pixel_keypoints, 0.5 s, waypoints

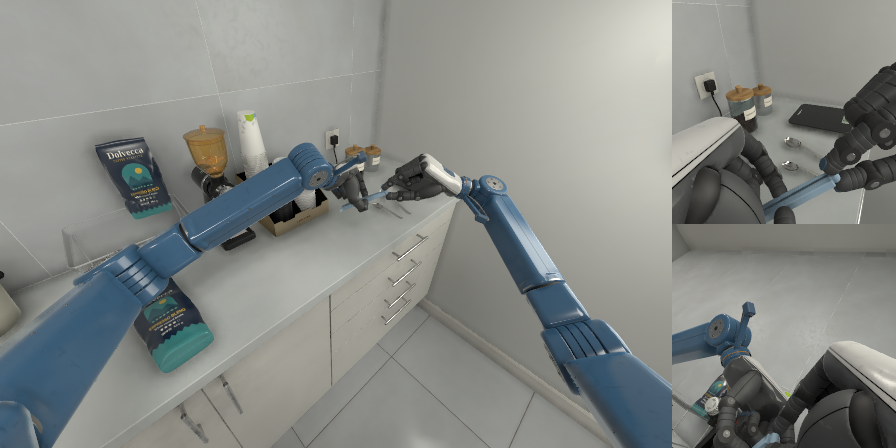R 158 -101 783, -89 28 37, -44 -76 -49, 3, tips 22 48 177, 23 81 179, 9 64 89, -14 61 79, -31 60 72. L 93 -63 825, 53 64 55, -4 67 -74, 0, tips 24 -53 153, 27 -83 155, 9 -63 89, -14 -60 80, -31 -59 72. Camera 588, 0 -80 -60

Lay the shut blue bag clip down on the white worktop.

R622426490580455493576436480t500486499i498515499m500496513r500497509l501496512 L509431534523478539522472539t502487494i502514493m500501500r500500500l501500500
